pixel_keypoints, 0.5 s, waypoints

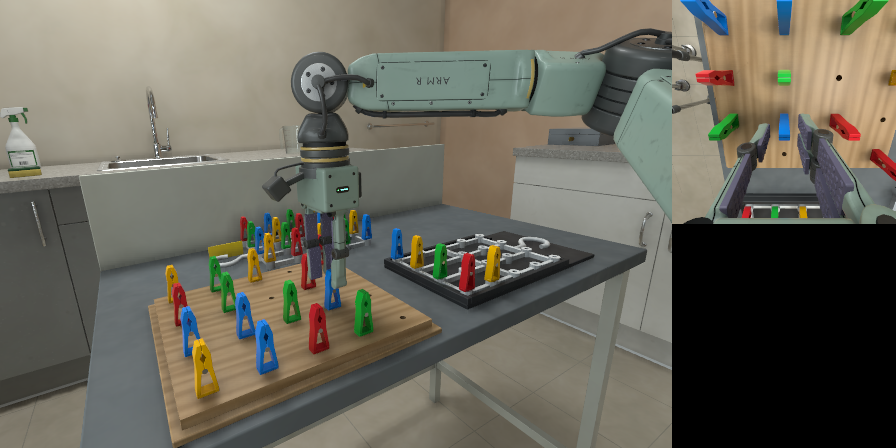R -8 64 514, 4 96 27, -50 -21 84, 34. Camera 281, -4 -96 -27

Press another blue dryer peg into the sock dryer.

R490464512499591534489581490
